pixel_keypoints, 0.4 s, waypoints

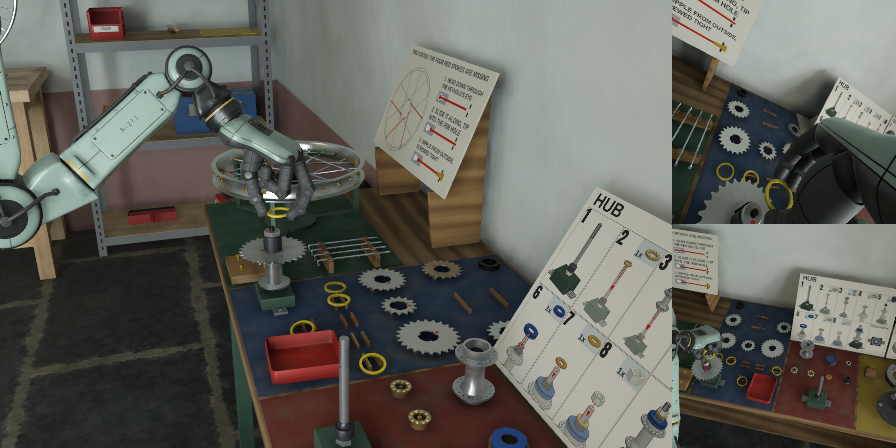R -97 -28 1125, 4 93 36, 98 2 -17, 34, tips 19 29 148, 30 82 150, 8 81 150, -14 52 67. Base. Camera 586, -1 -92 -38

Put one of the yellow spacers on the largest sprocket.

R430393521424494520446495522t500507499i499498499m500497499r500499501 B500500500
